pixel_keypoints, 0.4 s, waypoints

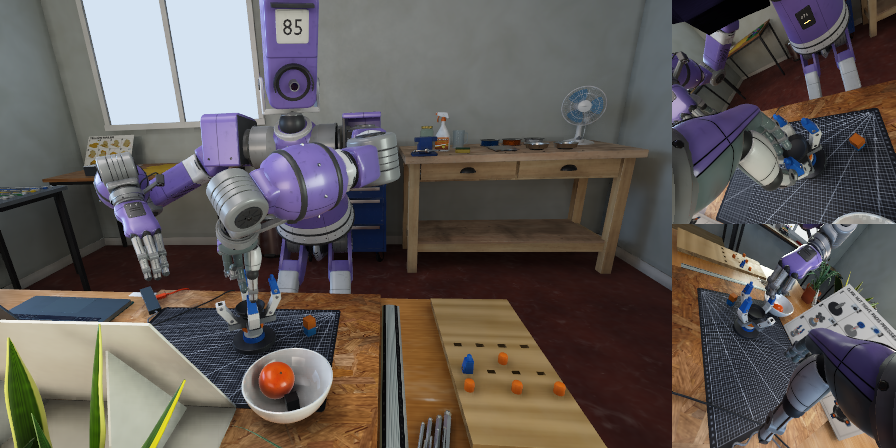R -394 85 778, 4 95 32, 63 22 -74, 96, tips 15 -12 123, 21 106 124, 4 106 125, -13 107 122. L -159 122 663, 5 95 31, 42 26 -87, 29, tips 15 -25 124, 24 -69 126, 6 -69 125, -10 -40 66. Base. Camera 479, -4 -95 -32

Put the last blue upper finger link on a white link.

R308478500t500500500i500500500m500500500r500500500 L435488472448589479438576469t500500500m500499500r500499499 B500500500
